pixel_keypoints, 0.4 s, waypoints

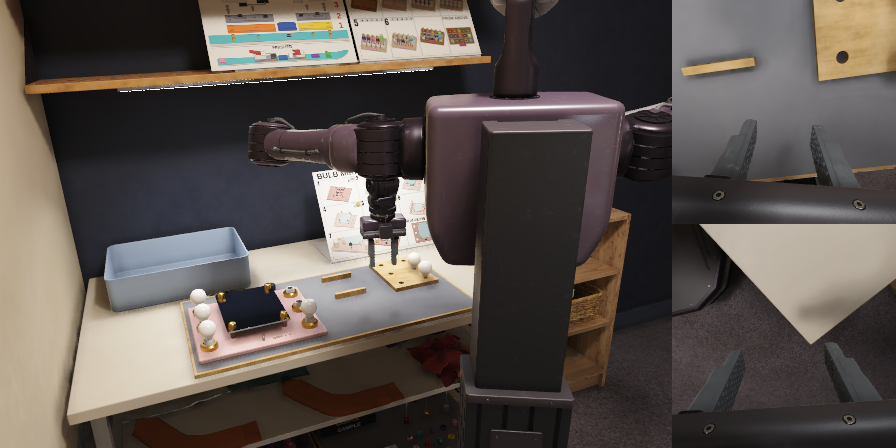R 588 54 1364, 4 94 34, 28 -33 90, 69. L 123 96 1365, 4 94 34, 99 -8 11, 46. Base. Camera 1459, -4 -94 -34

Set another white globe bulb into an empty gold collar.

R727464500 L576482548582537562570550533 B500500500
